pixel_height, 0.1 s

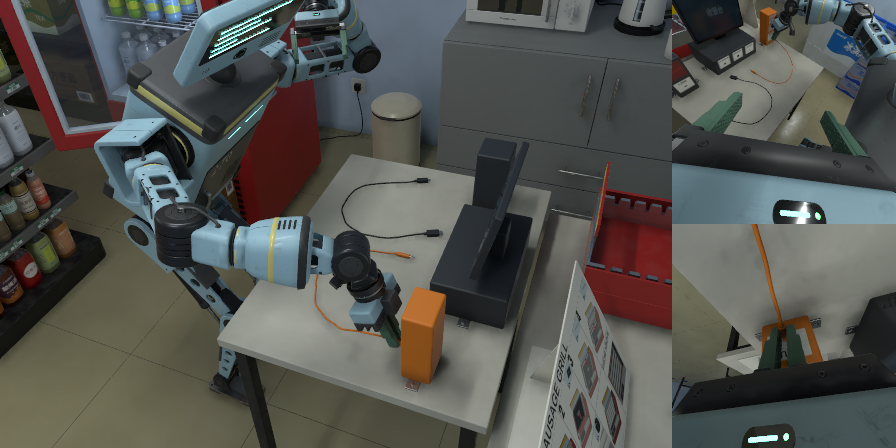R 55 923 756, 36 92 -16, 44 -2 90, 9. L -80 638 1427, 6 50 -86, -100 0 -7, 110. Base. Camera 979, -4 64 77, 100 6 0

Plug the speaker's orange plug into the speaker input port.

R399338057499500499491 L320055340500500500500 B500500500
